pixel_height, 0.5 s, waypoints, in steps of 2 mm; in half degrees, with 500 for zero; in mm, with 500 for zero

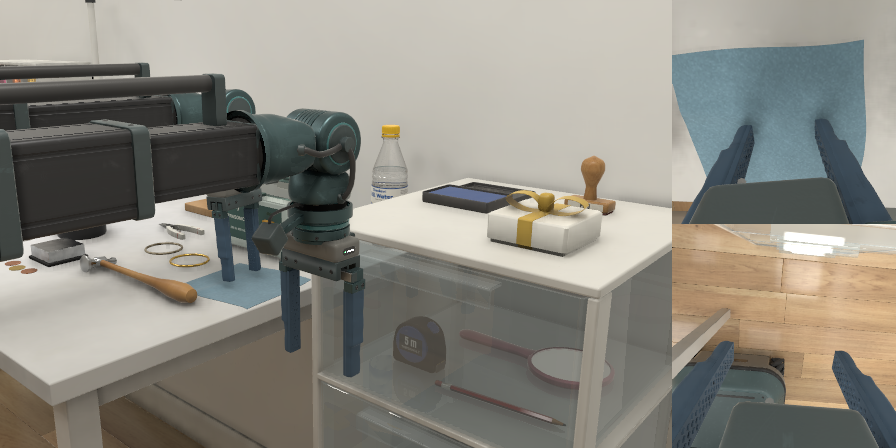R -17 340 710, 0 100 0, 74 0 -67, 80. L -145 339 1003, 6 100 -4, 56 0 83, 49. Camera 1112, 0 26 97, 100 0 0

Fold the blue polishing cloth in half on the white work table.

R320351386 L241267386505500507500
